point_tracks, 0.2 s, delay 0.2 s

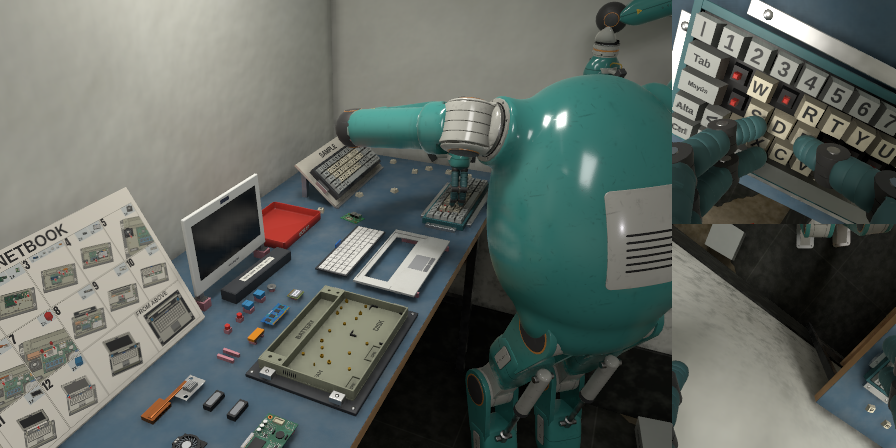R 661 -283 1483, 2 89 46, -97 13 -21, 126, tips 0 -75 146, 12 74 147, -12 74 147. L 322 -68 1554, -1 94 34, 8 -33 94, 17, tips 0 15 142, 12 -20 147, -12 -19 146. Base. Camera 710, -2 -89 -46
0: (601.8, 65.4, 1.427)
1: (617.1, 110.3, 1.498)
2: (567.4, 115.3, 1.468)
3: (0.000, -0.075, 0.146)
4: (0.012, 0.074, 0.147)
5: (-0.012, 0.074, 0.147)
10: (458.4, 153.9, 1.514)
11: (454.1, 195.7, 1.572)
12: (455.7, 199.7, 1.537)
13: (0.000, 0.015, 0.142)
14: (0.012, -0.020, 0.147)
15: (-0.012, -0.019, 0.146)
base: (0.000, 0.000, 0.000)

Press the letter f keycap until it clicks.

0: (601.6, 65.0, 1.427)
1: (616.9, 109.9, 1.498)
2: (567.1, 114.9, 1.467)
10: (448.3, 143.6, 1.522)
11: (444.3, 184.8, 1.587)
12: (445.2, 190.1, 1.538)
13: (0.000, 0.030, 0.149)
14: (0.012, -0.021, 0.147)
15: (-0.012, -0.019, 0.147)
